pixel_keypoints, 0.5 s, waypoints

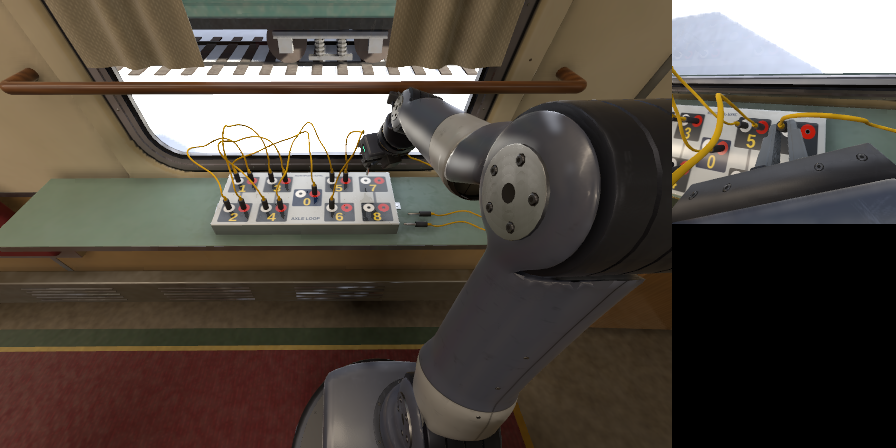R 86 -155 672, -22 12 97, 94 -25 25, 13. Base. Head 0 50. Camera 521, 0 -65 -76

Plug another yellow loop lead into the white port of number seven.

R552374501529407503535404499 B500500500
